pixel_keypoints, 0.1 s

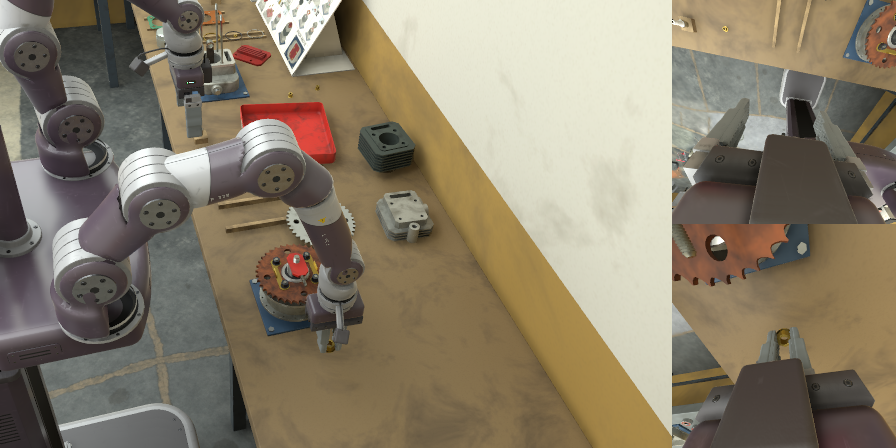R -12 222 1418, -10 72 69, 96 -12 26, 18. L -287 -213 1478, -8 71 69, 32 68 -66, 94. Base. Camera 1199, 9 -72 -69

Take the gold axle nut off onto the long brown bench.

R497629516486690517496688513 L350257500 B500500500
